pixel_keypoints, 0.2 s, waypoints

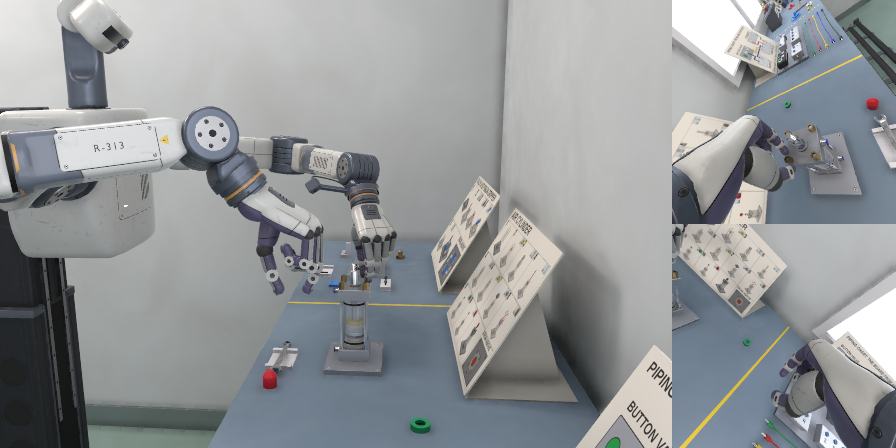R -57 81 818, 1 98 21, 100 -2 8, 12, tips 15 28 124, 16 66 126, 7 44 74, -10 40 66, -22 39 60. L 61 99 1212, 1 98 20, -26 -19 95, 7, tips 15 -31 124, 16 -62 125, 6 -45 64, -10 -42 57, -22 -41 52. Base. Camera 517, -1 -98 -20

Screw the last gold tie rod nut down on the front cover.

R455456500443589499470588500t500500500i500500500m500499500r500500500l500500500 L529484500524570499534575499t500501500i500499500m500501506r500502506l501501504 B500500500
